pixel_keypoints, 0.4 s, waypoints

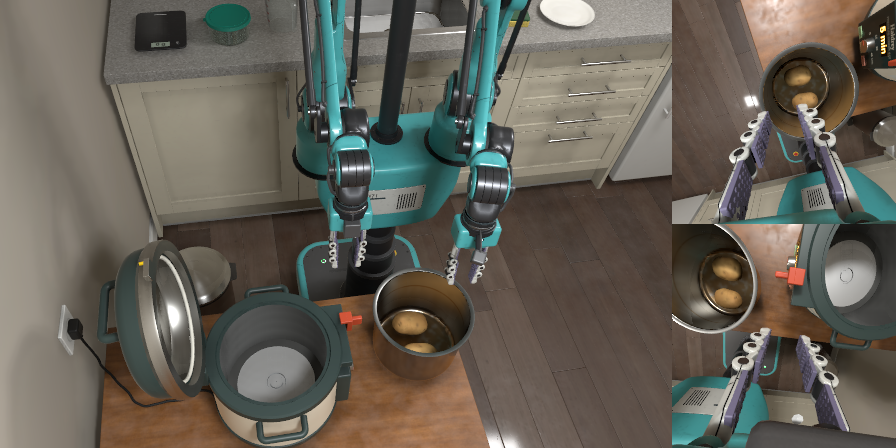R 22 72 1290, -4 68 73, -99 5 -10, 36. L 267 107 1277, -4 69 72, -99 5 -10, 36. Camera 1399, 4 -62 -78

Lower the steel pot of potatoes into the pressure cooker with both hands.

R545556564553610556528611558 L649551587627605580650603578
